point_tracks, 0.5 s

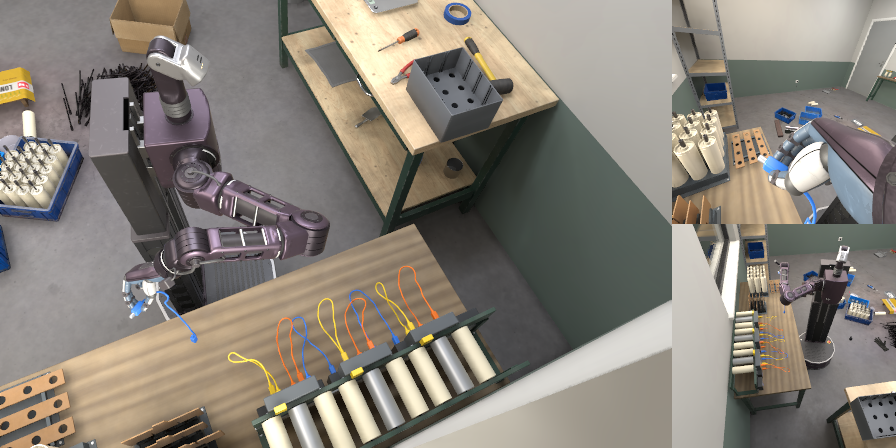R -419 171 1033, -25 86 44, -94 -32 9, 10, tips 13 26 104, 19 50 106, 5 49 105, -8 36 47, -19 35 43. Base. Camera 2232, 8 -48 -87
0: (141.4, 256.3, 0.980)
1: (143.8, 305.8, 1.031)
2: (130.9, 301.1, 1.034)
3: (0.013, 0.026, 0.104)
4: (0.019, 0.050, 0.106)
5: (0.005, 0.049, 0.105)
6: (-0.008, 0.036, 0.047)
7: (-0.019, 0.035, 0.043)
base: (0.000, 0.000, 0.000)

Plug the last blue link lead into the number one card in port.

0: (141.9, 255.5, 0.980)
1: (142.1, 304.3, 1.032)
2: (133.5, 301.2, 1.034)
3: (0.016, 0.041, 0.099)
4: (0.017, 0.038, 0.101)
5: (0.005, 0.043, 0.103)
7: (-0.018, 0.035, 0.043)
base: (0.148, 0.038, 0.148)
